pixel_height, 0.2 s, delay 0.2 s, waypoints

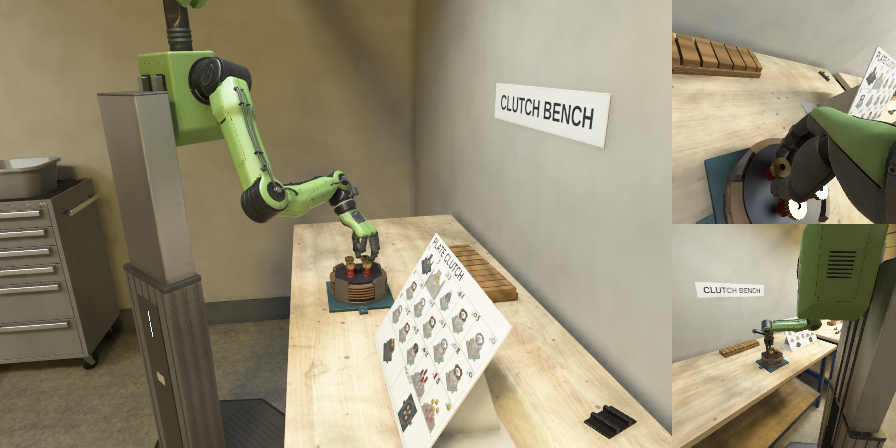R 58 533 1293, -3 100 5, 70 5 -71, 27, tips 13 25 124, 23 67 125, 5 67 125, -10 42 56. Base. Camera 646, -2 32 95, 100 5 0

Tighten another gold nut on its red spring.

R363256112499469499501t500500500i500500500m501500501r500499504 B500500500
